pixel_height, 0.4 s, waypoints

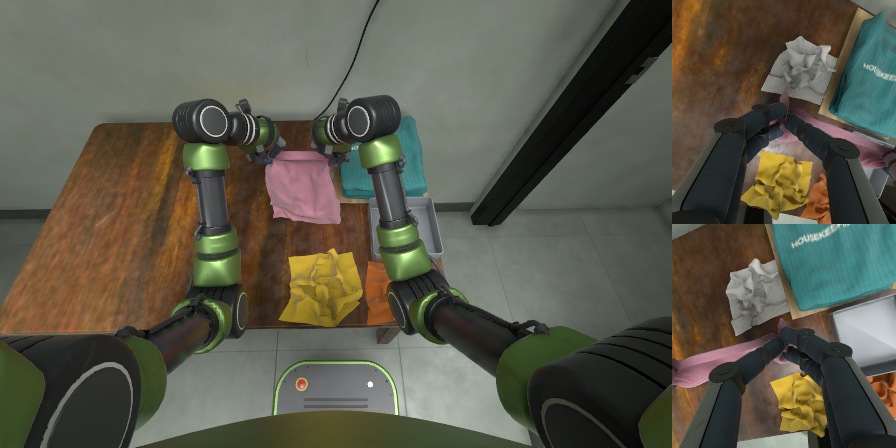R -10 572 522, -2 92 38, 98 10 -18, 0, tips 0 -8 146, 12 4 147, -12 5 147. L -165 571 521, -1 92 39, 95 -11 29, 0, tips 0 8 146, 12 -5 147, -12 -5 147. Base. Head 0 60. Camera 859, 0 87 50, 100 0 0

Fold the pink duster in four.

R330149289499500499500t500513494i500491496m500490496 L267149290499501500500t500488495i500511495m500509496 B500500500 E501500
